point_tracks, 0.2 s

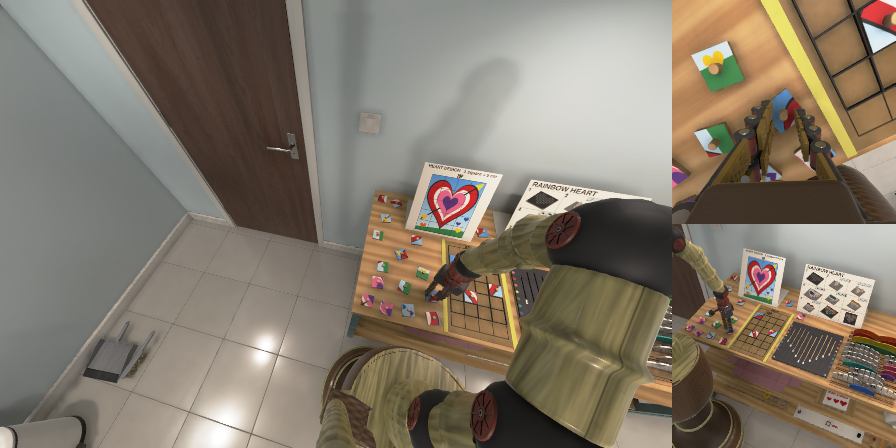R 384 272 871, -1 57 82, 73 56 -38, 27. Base. Camera 902, 0 -56 -83
0: (446.6, 282.1, 0.772)
1: (428.3, 288.8, 0.880)
2: (439.2, 297.0, 0.862)
base: (0.000, 0.000, 0.000)

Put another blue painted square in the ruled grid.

0: (445.7, 282.8, 0.778)
1: (430.7, 291.6, 0.881)
2: (435.3, 295.1, 0.873)
